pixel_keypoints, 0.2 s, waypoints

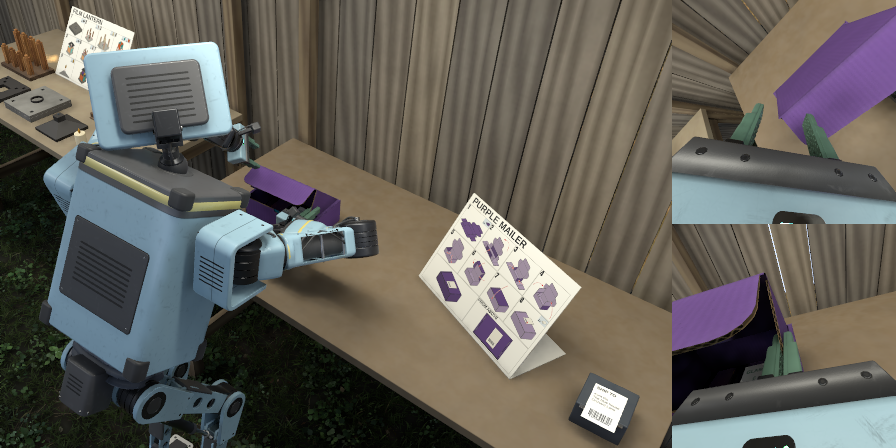R -65 -42 1992, 58 -48 66, 81 42 -42, 2. L -247 -207 1980, 40 24 88, 8 95 -29, 56. Base. Camera 1324, 4 -78 -62

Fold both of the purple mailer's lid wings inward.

R454506500477477499480479501 L430380476439431474451395477 B500500500
